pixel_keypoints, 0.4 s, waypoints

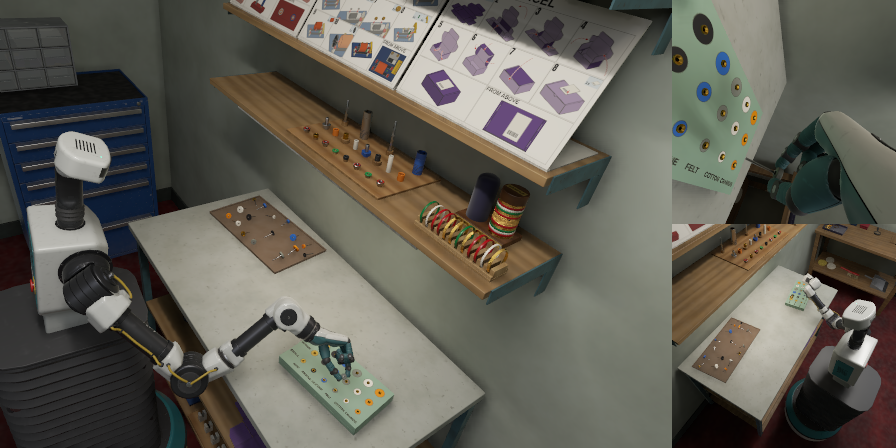R 19 399 1306, 31 94 -15, 85 -20 48, 3, tips 15 34 124, 16 60 126, 6 43 70, -10 41 62, -21 40 56. Base. Camera 1189, 13 -81 -57

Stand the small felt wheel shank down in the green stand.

R492655502503722503509719500t500504499i500495498m500500500r500500500l500500500 B500501501
